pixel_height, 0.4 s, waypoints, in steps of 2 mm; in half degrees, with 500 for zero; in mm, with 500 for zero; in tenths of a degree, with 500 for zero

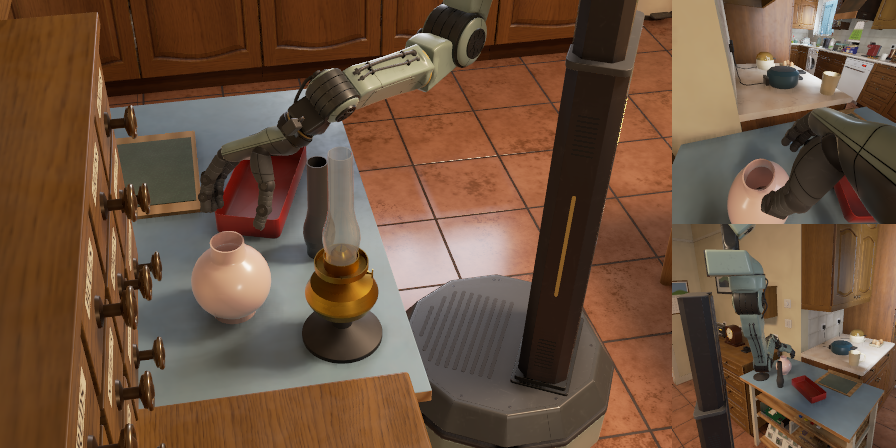R -187 954 1238, -24 86 -46, -88 0 47, 83, tips 19 5 149, 27 107 150, 5 107 150, -16 108 146. Base. Camera 1964, -1 62 78, 100 1 0

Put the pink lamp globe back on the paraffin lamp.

R225237490500500500485t500507500i500491500m500491500r500491500 B500500500
